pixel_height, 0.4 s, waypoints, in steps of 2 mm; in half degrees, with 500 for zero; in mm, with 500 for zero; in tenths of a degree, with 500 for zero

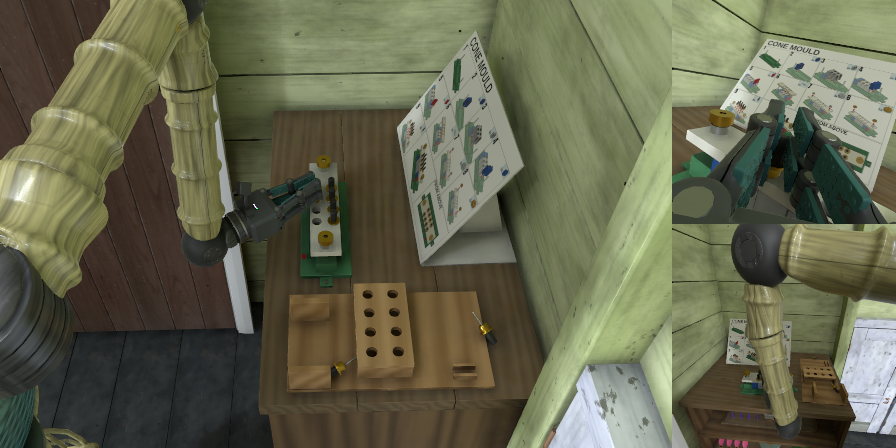R -49 919 927, 84 -11 53, 53 1 -85, 12. Base. Camera 1852, 0 74 67, 100 0 0

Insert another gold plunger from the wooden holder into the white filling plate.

R309191462501500502496 B500500500
